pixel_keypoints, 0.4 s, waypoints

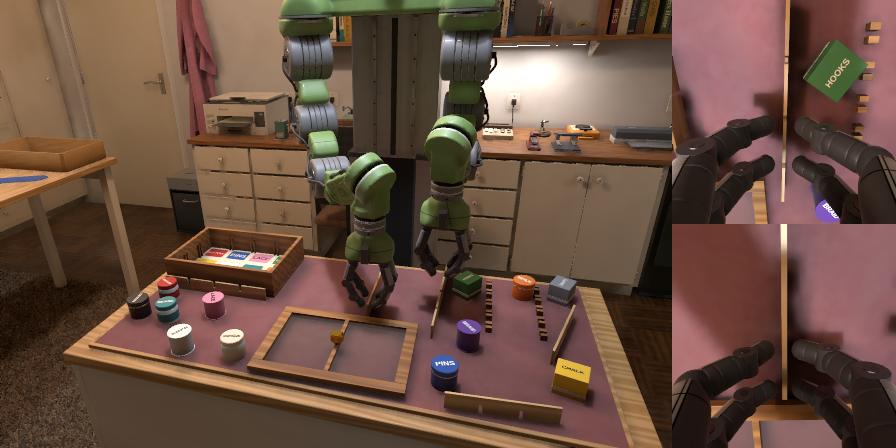R 69 148 935, 3 91 40, 96 8 -26, 13, tips 18 -14 146, 18 14 146, -18 14 147, -18 -14 146. L 212 84 922, 3 91 40, 95 10 -31, 15, tips 18 16 147, 18 -15 147, -18 -15 147, -18 15 147. Base. Camera 1374, -3 -92 -40

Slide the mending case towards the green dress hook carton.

R520486497510565499531569496t500496500i500504500m500505500r500495500 L608479500614563499593559501t500500500i500500500m500500500r500500500 B500500500
